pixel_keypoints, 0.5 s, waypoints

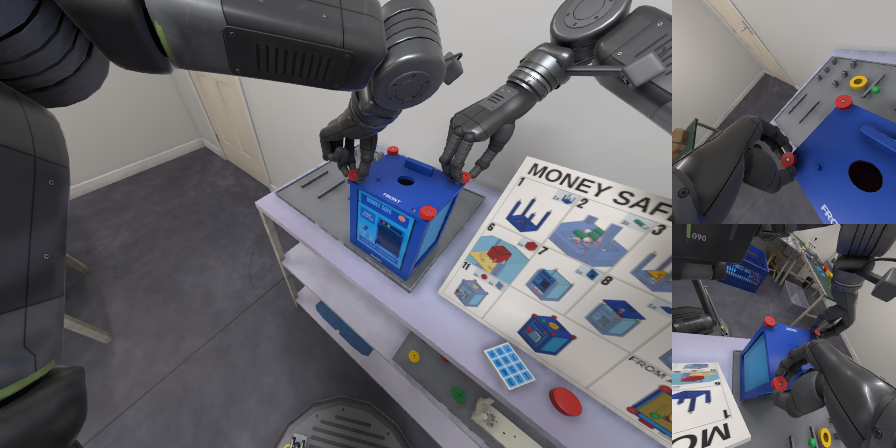R 236 -93 414, 5 69 72, -98 17 -10, 18, tips 16 29 124, 23 62 124, 6 62 125, -10 40 65, -21 39 59. L 34 -100 434, 4 69 72, 51 61 -61, 17, tips 15 -29 124, 24 -62 125, 6 -60 124, -10 -40 65, -21 -39 59. Base. Head 12 38. Camera 469, -3 -68 -73

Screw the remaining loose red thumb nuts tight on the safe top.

R657318498632427480621419517t503528490i498486496m499484493r500500495l500500495 L518322500514425513519417488t502473490i497516495m499512494r500500496l501499497 B500500500
